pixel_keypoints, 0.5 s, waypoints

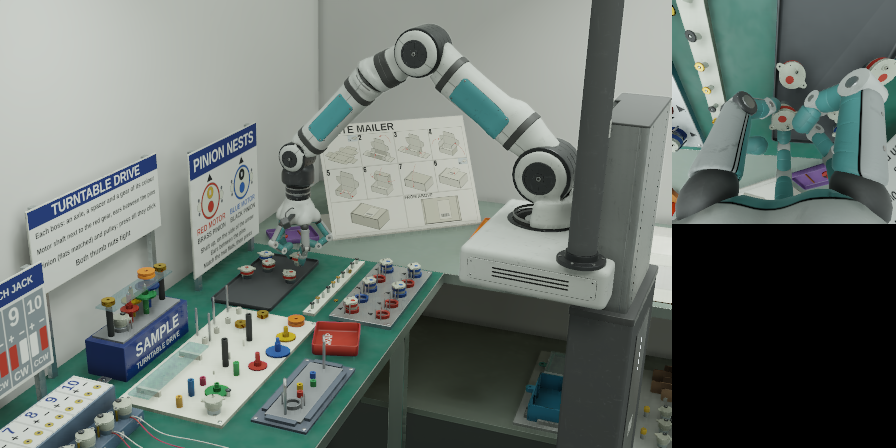R -90 76 2169, 0 94 35, -36 -33 88, 28, tips 0 -21 147, 26 -8 109, 14 18 147, -13 18 147, -26 -8 109. Camera 885, 0 -94 -35

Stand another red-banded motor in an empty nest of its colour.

R502463486506537491497532482t500506497i500500500m497494497r503495498l500500500
